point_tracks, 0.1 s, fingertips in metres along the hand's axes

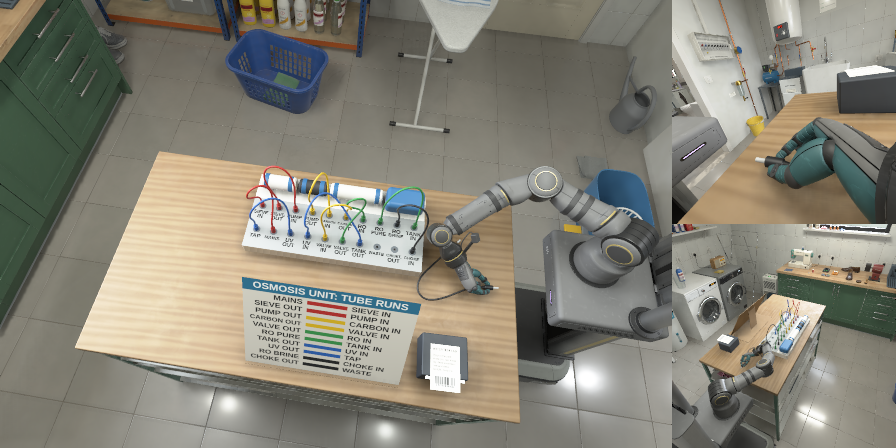R 445 186 1227, 82 35 46, -12 89 -45, 2, tips 13 29 104, 13 51 105, 5 36 54. Base. Camera 1191, 2 -45 -89
0: (458.1, 274.3, 1.171)
1: (485.5, 282.5, 1.232)
2: (485.8, 289.6, 1.222)
3 thumb: (0.013, 0.029, 0.104)
4 index: (0.013, 0.051, 0.105)
5 middle: (0.005, 0.036, 0.054)
base: (0.000, 0.000, 0.000)

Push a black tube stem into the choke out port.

0: (459.0, 267.8, 1.157)
1: (491.9, 281.0, 1.195)
2: (491.1, 287.4, 1.187)
3 thumb: (0.014, 0.039, 0.101)
4 index: (0.015, 0.042, 0.102)
5 middle: (0.005, 0.037, 0.053)
